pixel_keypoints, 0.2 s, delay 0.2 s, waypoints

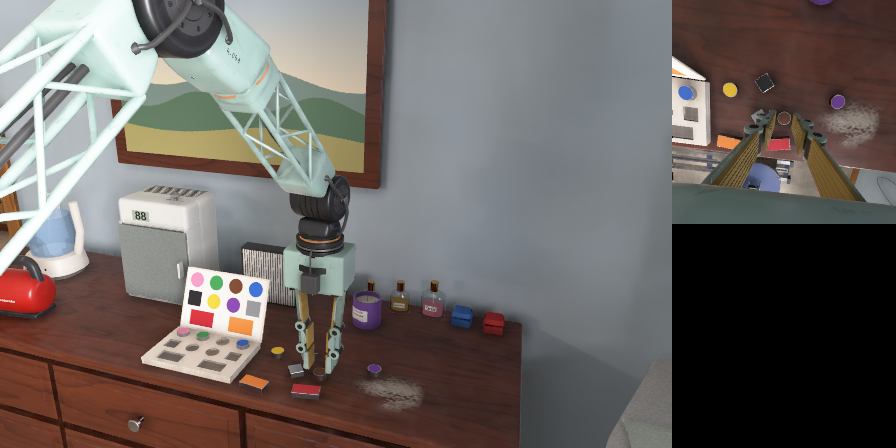R -33 268 1083, -1 94 33, 95 12 -30, 34. Camera 660, 1 -94 -33

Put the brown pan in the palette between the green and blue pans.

R483624503471699502495707503
